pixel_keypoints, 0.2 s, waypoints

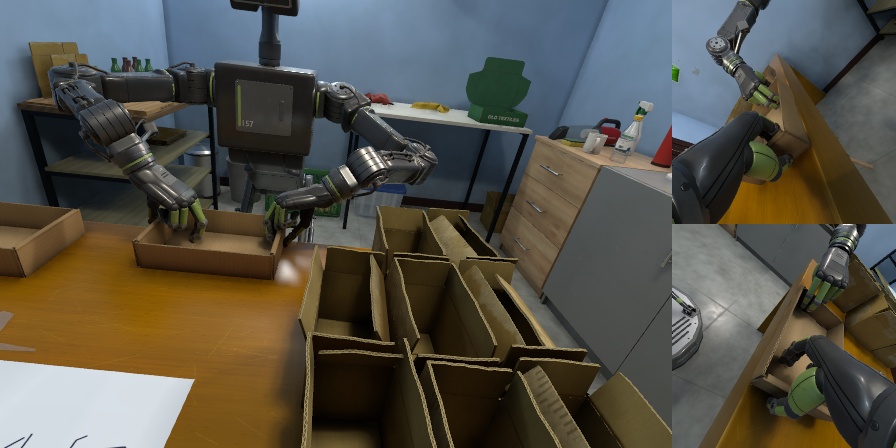R -321 14 687, -19 87 45, 98 19 5, 56, tips 15 10 124, 24 79 126, 6 84 125, -10 40 66, -22 39 59. L -109 33 699, -35 92 19, 93 32 16, 4, tips 15 -40 123, 22 -58 124, 4 -59 125, -10 -43 57, -22 -42 51. Base. Camera 384, 11 -88 -46

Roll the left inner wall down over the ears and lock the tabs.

R340433509319508508360521509t500500500i500508500m500501500r500500500l500500500 L465439498450524498442520499t506468482i498512495m501516492r500500500l500500500 B499500500
